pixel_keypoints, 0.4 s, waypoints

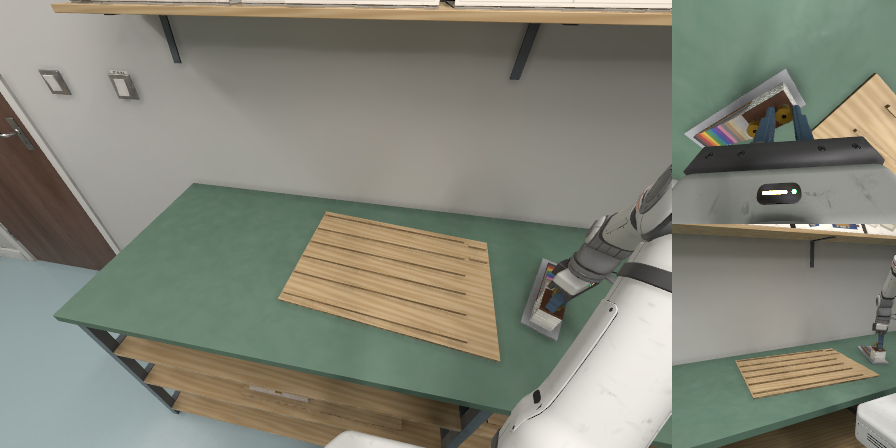R 536 195 703, 0 76 65, -91 27 -32, 24. Base. Camera 698, 0 -76 -65

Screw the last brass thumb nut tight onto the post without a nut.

R745570499725617490712618508
